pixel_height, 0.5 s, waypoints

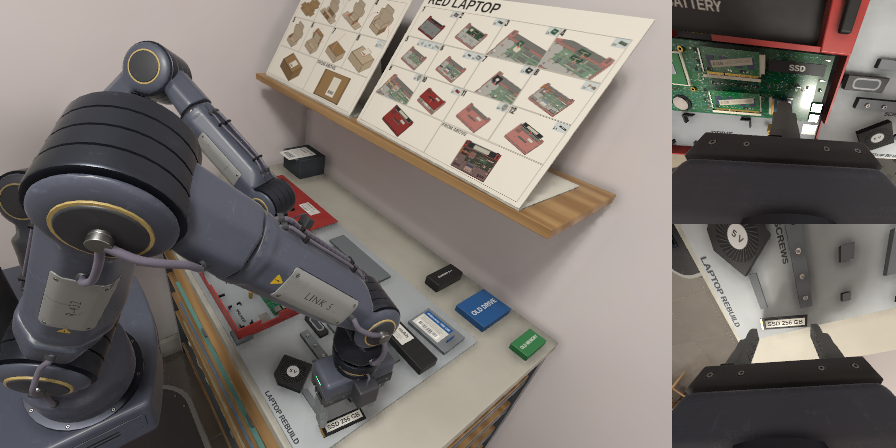R 71 567 327, 0 100 0, 89 0 45, 75. L -84 578 592, 0 100 0, 60 0 -80, 0. Base. Camera 620, 5 55 83, 100 -10 0

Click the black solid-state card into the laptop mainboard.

R345406053 L271293026500500501500 B500500500
